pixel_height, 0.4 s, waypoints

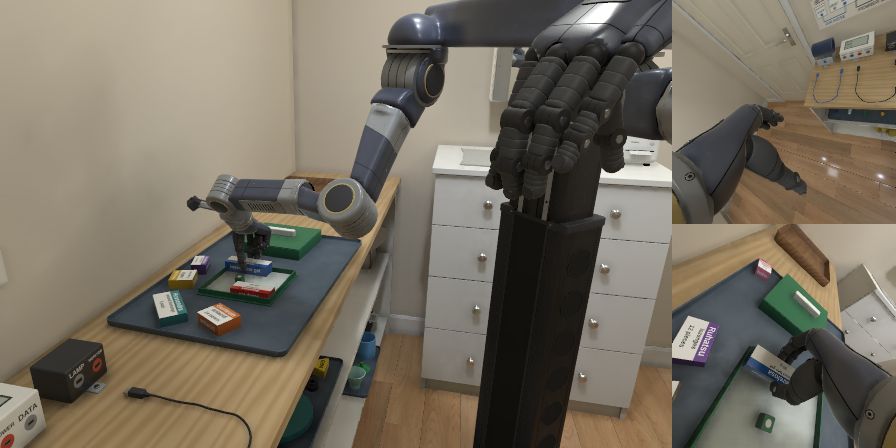R -216 504 1143, 0 100 1, 30 -1 95, 32, tips 15 20 124, 23 67 126, 6 67 125, -10 43 56, -22 42 51. L 168 82 362, 0 100 0, 88 0 47, 96, tips 15 12 123, 21 -106 124, 4 -106 125, -13 -107 122, -28 -104 102. Base. Camera 542, 0 33 94, 100 0 0

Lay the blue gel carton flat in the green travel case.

R248258043500500500508t500495500i501505500m500505500r500500500l501500500 L561165460500500500500
